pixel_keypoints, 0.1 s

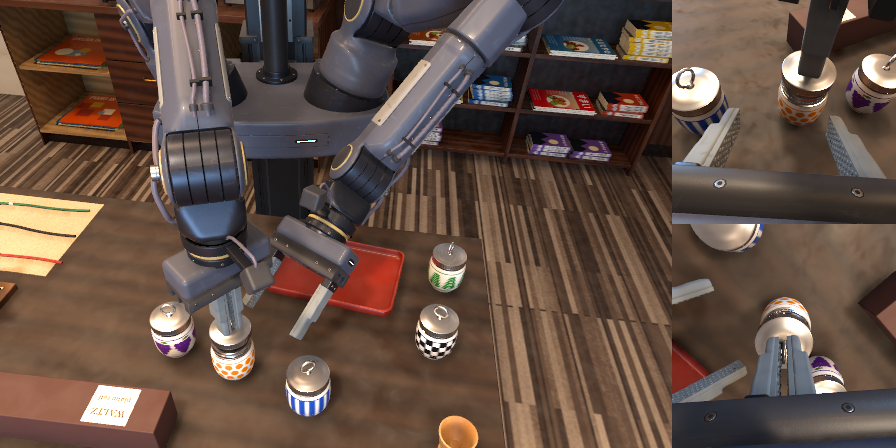R -132 119 632, -3 77 63, -73 42 -54, 5. L -80 117 675, -52 84 -16, -79 -40 46, 75. Camera 1371, 3 -77 -63

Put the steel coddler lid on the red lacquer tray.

R388499497406606494392617500 L520519477446613475504665475
